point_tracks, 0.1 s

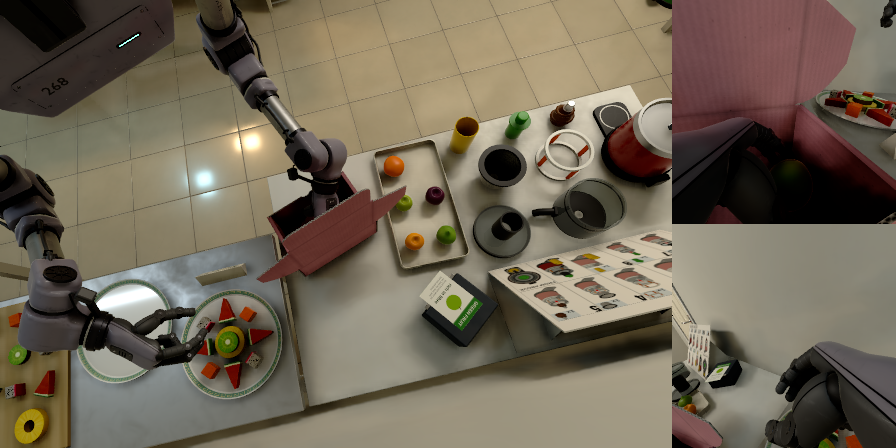R -265 187 697, 70 -24 67, 55 78 -30, 31, tips 15 24 124, 22 69 125, 5 69 125, -11 40 66, -27 38 60. L -76 35 952, -47 54 70, -45 -83 34, 74, tips 15 -2 124, 25 -91 125, 5 -91 125, -11 -40 62, -27 -38 57. Base. Camera 938, -10 -30 -95
0: (123.4, 353.9, 0.616)
1: (187.1, 312.0, 0.705)
2: (199.0, 335.3, 0.690)
3: (0.015, 0.024, 0.124)
4: (0.022, 0.069, 0.125)
5: (0.005, 0.069, 0.125)
6: (-0.011, 0.040, 0.066)
7: (-0.027, 0.038, 0.060)
10: (326.8, 210.2, 0.868)
11: (297.6, 221.4, 0.968)
12: (313.2, 252.4, 0.936)
13: (0.015, -0.002, 0.124)
14: (0.025, -0.091, 0.125)
15: (0.005, -0.091, 0.125)
16: (-0.011, -0.040, 0.062)
17: (-0.027, -0.038, 0.057)
base: (0.000, 0.000, 0.000)

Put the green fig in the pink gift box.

3: (0.015, 0.023, 0.125)
4: (0.022, 0.069, 0.126)
5: (0.005, 0.070, 0.125)
6: (-0.011, 0.039, 0.067)
10: (326.9, 210.2, 0.868)
11: (297.6, 221.2, 0.968)
12: (313.3, 252.6, 0.936)
14: (0.025, -0.092, 0.125)
16: (-0.011, -0.040, 0.066)
17: (-0.027, -0.037, 0.060)
